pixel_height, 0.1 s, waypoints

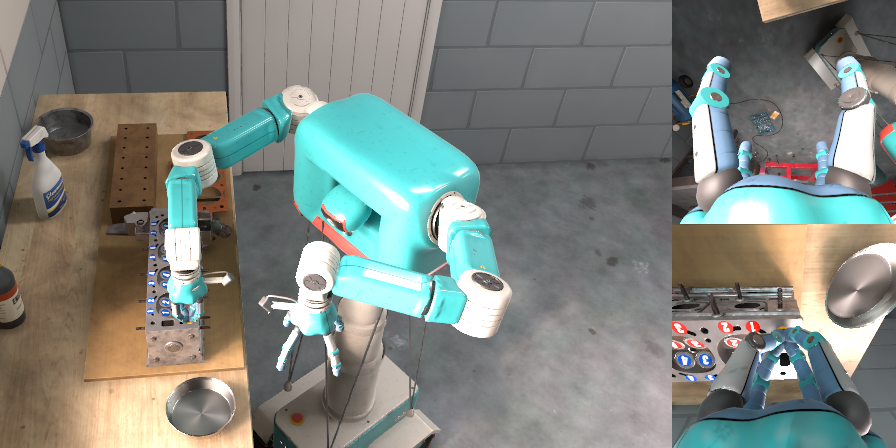R -226 1281 1066, 0 100 -2, -60 -2 -80, 0, tips 0 -6 124, 7 0 124, 0 7 123, -7 0 123. L 39 1129 880, 0 100 0, -66 0 75, 126, tips 0 73 123, 73 0 123, 0 -73 123, -73 0 123. Base. Camera 1441, 5 68 73, 100 -8 0

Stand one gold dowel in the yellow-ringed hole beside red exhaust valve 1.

R189318142500500499500t500508496i489500494m500491495r511500494 L310345311500500500500 B501500500
